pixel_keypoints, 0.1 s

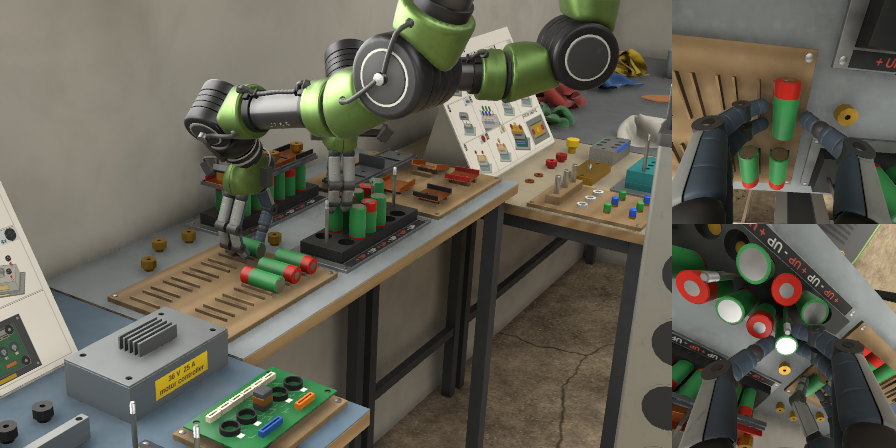R 1 -39 1563, -4 94 35, 14 35 -93, 16, tips 0 -17 145, 12 15 146, -12 18 147. L -137 30 1515, -2 93 36, 56 -29 78, 33, tips 0 26 145, 12 -25 147, -12 -25 147. Base. Camera 1463, 2 -93 -37

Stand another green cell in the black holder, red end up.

R503355500499459496500466504t500508497i500493497m500492497 L412418500422520499403533501t500498500i500502500m500502500 B500500500
